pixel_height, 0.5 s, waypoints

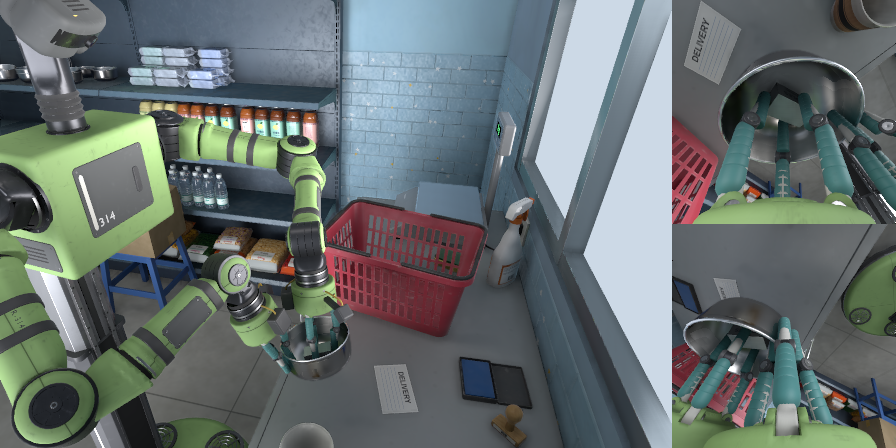R -93 621 556, 39 92 -1, -76 32 -57, 10. L -26 617 593, 11 97 -22, -44 -15 -89, 38. Camera 770, 0 49 87, 100 0 0

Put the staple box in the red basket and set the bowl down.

R285361150500500500490 L316290269501500500496
